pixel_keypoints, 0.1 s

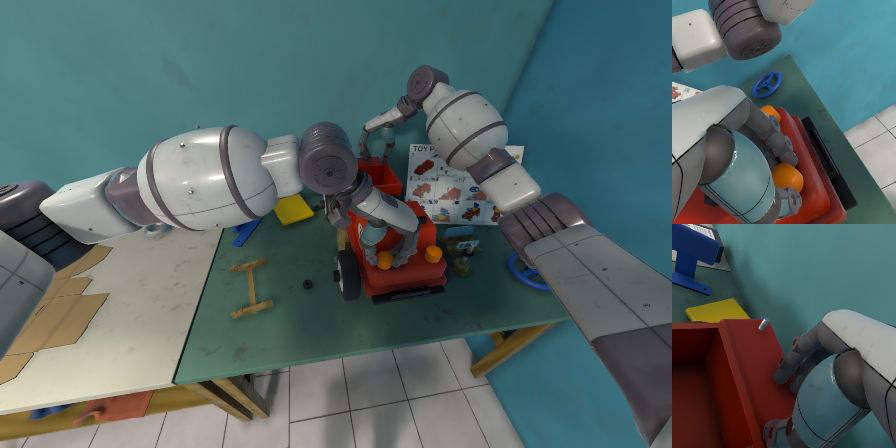R 136 -234 779, 0 75 66, -81 -39 43, 43, tips 22 27 153, 34 89 155, 9 90 155. L 105 70 477, 0 75 66, -99 11 -12, 23, tips 21 -35 153, 34 -78 154, 9 -78 154. Base. Head -9 41. Camera 1412, 0 -75 -66

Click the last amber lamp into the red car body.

R542345503t500500500i500500500m500500500 L558483505541550506554547502t505467488i497517494m499516493 E499500
